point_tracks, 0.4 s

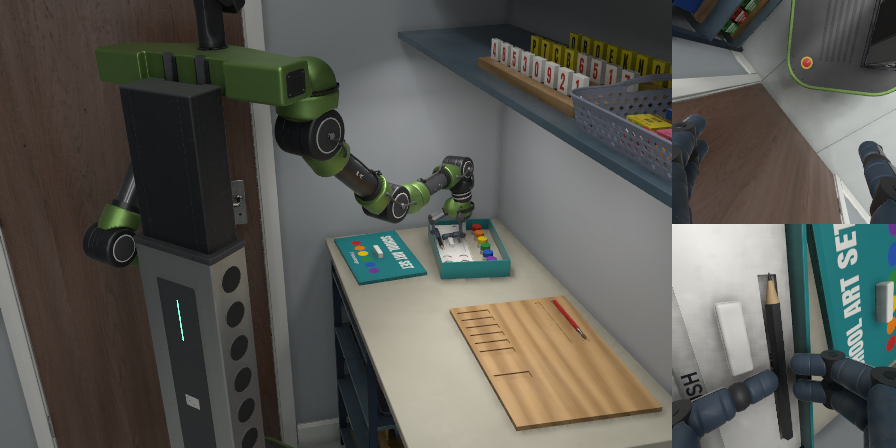R 321 43 2224, -46 80 38, -89 -42 -19, 10, tips 0 -13 128, 12 13 131, -12 14 131. L -372 260 2126, 16 82 56, -54 54 -64, 126, tips 0 75 145, 12 -74 147, -12 -74 147. Base. Camera 1857, -4 -91 -41
0: (458.4, 205.6, 2.178)
1: (442.2, 238.9, 2.227)
2: (434.0, 234.9, 2.221)
3: (0.000, -0.013, 0.128)
4: (0.012, 0.013, 0.131)
5: (-0.012, 0.014, 0.131)
10: (199.2, 279.1, 2.059)
11: (193.6, 325.9, 2.079)
12: (225.7, 295.4, 2.173)
13: (0.000, 0.075, 0.145)
14: (0.012, -0.074, 0.147)
15: (-0.012, -0.074, 0.147)
base: (0.000, 0.000, 0.000)

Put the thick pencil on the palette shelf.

0: (463.0, 198.7, 2.167)
1: (447.7, 232.8, 2.215)
2: (439.1, 229.0, 2.209)
3: (0.000, -0.014, 0.128)
4: (0.012, 0.015, 0.131)
10: (199.2, 279.2, 2.059)
11: (193.6, 326.0, 2.079)
12: (225.7, 295.4, 2.172)
